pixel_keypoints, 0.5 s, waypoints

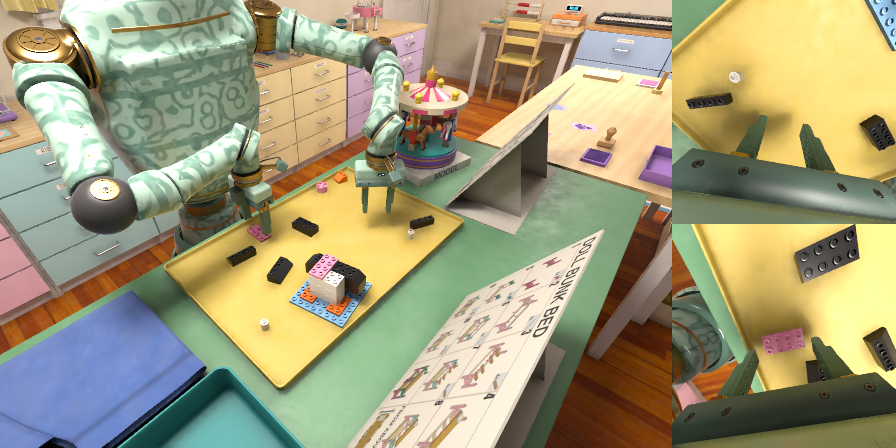R -197 -6 901, 2 78 63, 70 44 -56, 74. L 101 -42 900, 1 79 62, -100 2 -2, 47. Base. Camera 598, -1 -78 -62

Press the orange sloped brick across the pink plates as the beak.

R414446517 B500500500
